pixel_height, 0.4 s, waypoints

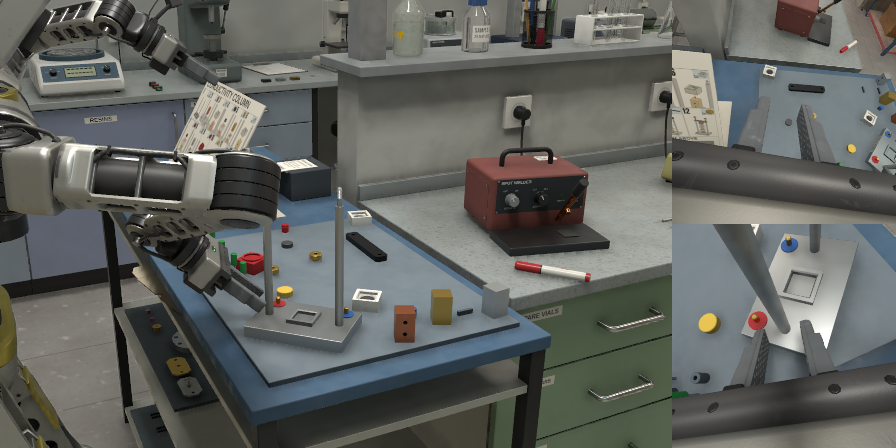R -129 544 1138, 73 67 13, 18 0 -98, 34. L -242 252 1518, 79 57 22, 26 0 -96, 30. Base. Camera 607, 0 34 94, 100 0 0

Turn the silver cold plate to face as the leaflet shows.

R236271102499499499500 L210076355499500500500 B500500500
